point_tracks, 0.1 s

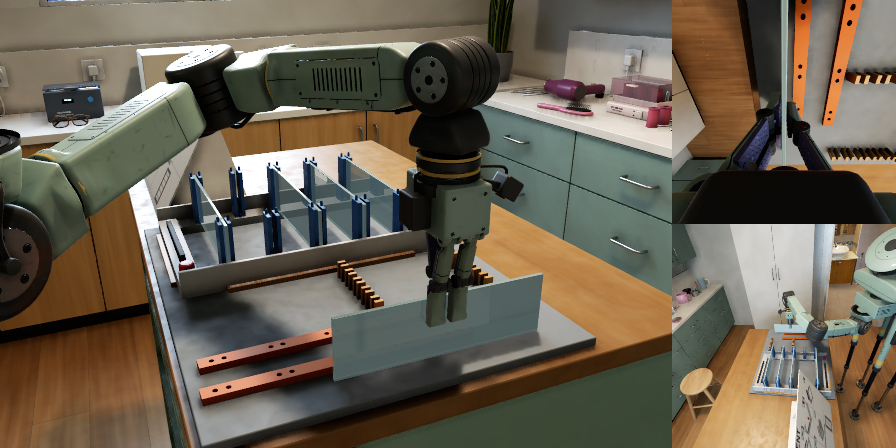R 116 88 664, 3 93 37, -35 -34 87, 5. Base. Camera 405, -3 -93 -37
0: (445.7, 200.3, 0.619)
1: (447.4, 309.4, 0.653)
2: (436.0, 299.2, 0.674)
base: (0.000, 0.000, 0.000)

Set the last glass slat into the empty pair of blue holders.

0: (445.9, 198.5, 0.619)
1: (446.4, 306.8, 0.654)
2: (437.1, 298.5, 0.672)
